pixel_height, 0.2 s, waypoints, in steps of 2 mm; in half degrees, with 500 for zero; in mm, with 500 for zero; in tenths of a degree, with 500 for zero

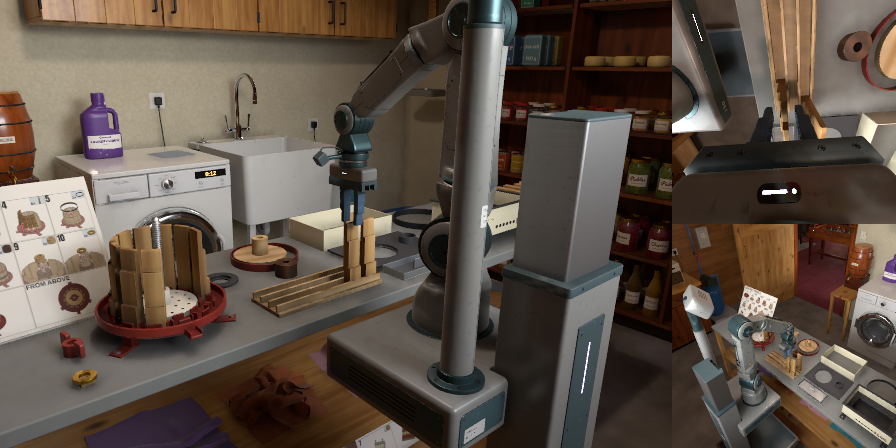R 39 335 1188, 0 100 0, -65 0 76, 30. Base. Camera 1265, 0 28 96, 100 -1 0

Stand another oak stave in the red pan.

R351226454
